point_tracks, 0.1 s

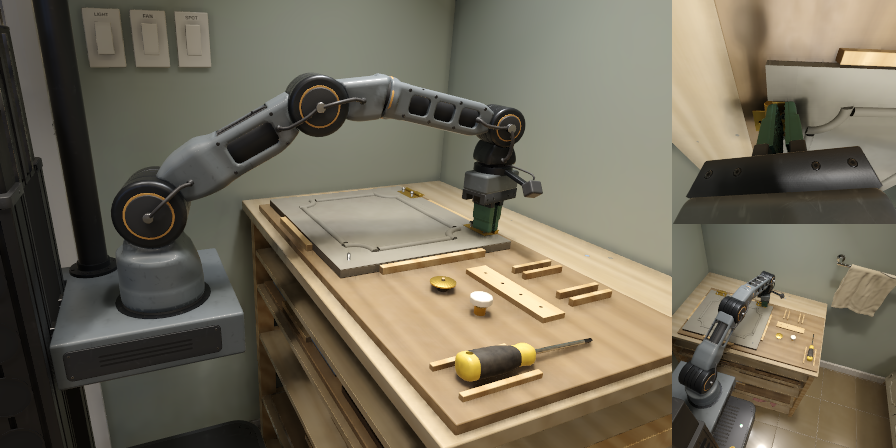R 290 -1 944, -2 94 33, -81 17 -56, 7. Base. Camera 362, 1 -94 -33
0: (492.6, 161.2, 0.904)
1: (489.1, 221.0, 0.951)
2: (480.0, 223.5, 0.936)
base: (0.000, 0.000, 0.000)

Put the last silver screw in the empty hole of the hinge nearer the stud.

0: (492.8, 161.1, 0.905)
1: (487.9, 221.2, 0.950)
2: (481.2, 223.0, 0.938)
